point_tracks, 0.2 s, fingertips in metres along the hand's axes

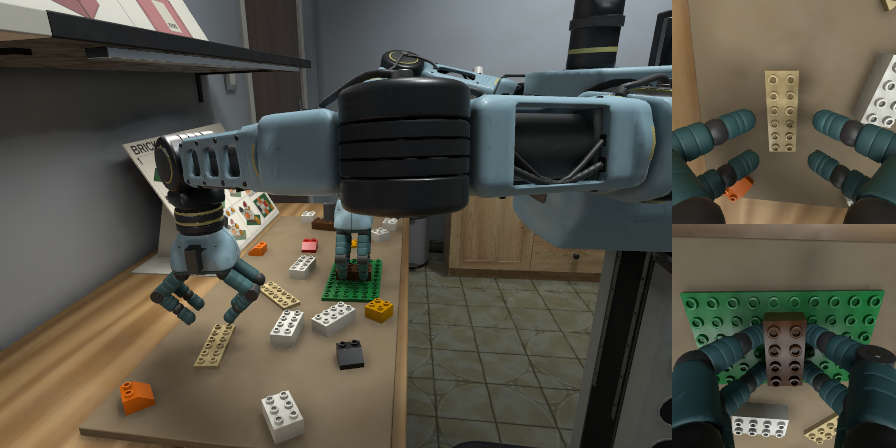R 34 81 756, 2 95 30, -14 30 -94, 24, tips 19 -19 129, 19 21 130, -19 21 130, -19 -19 130. L -168 132 575, 4 95 32, 100 -3 -3, 38, tips 19 27 111, 19 -27 112, -19 -27 112, -19 27 112. Base. Camera 1157, -4 -95 -32
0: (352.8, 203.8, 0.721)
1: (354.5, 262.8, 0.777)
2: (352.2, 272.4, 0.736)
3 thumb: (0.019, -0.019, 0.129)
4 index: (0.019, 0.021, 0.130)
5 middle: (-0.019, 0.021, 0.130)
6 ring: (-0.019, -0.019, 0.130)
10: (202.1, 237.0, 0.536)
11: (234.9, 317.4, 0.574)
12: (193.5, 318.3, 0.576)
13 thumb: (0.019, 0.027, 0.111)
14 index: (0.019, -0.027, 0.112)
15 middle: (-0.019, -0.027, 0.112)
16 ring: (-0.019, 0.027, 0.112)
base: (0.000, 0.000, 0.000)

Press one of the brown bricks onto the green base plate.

0: (352.7, 214.9, 0.727)
1: (354.4, 274.0, 0.777)
2: (352.9, 280.8, 0.750)
3 thumb: (0.019, 0.019, 0.104)
4 index: (0.019, -0.031, 0.082)
5 middle: (-0.019, -0.031, 0.082)
6 ring: (-0.019, 0.031, 0.083)
10: (200.9, 237.5, 0.536)
11: (233.8, 317.8, 0.574)
12: (192.7, 318.8, 0.576)
16 ring: (-0.019, 0.027, 0.111)
